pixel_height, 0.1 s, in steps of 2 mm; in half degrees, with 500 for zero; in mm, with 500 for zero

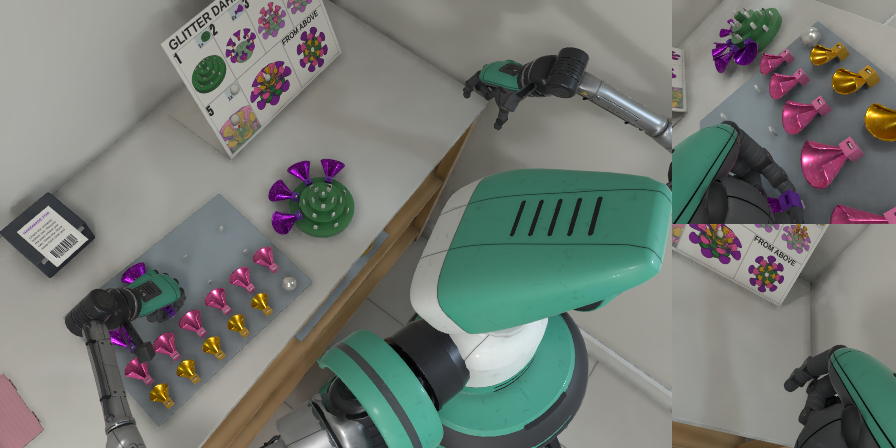R 362 905 714, 1 100 0, -59 1 81, 52, tips 15 1 125, 15 92 126, 6 43 74, -10 40 66, -22 39 59. L -236 1104 345, -1 100 0, -68 0 -73, 2, tips 15 -34 124, 16 -58 125, 7 -43 69, -10 -40 61, -21 -40 55. Camera 1938, 7 89 44, 100 -8 0

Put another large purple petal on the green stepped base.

R482107516t501500499i500500500m500500500r500500501l500500500 L168305432500500500498t501489497i502511496m500500498r500500498l500500499
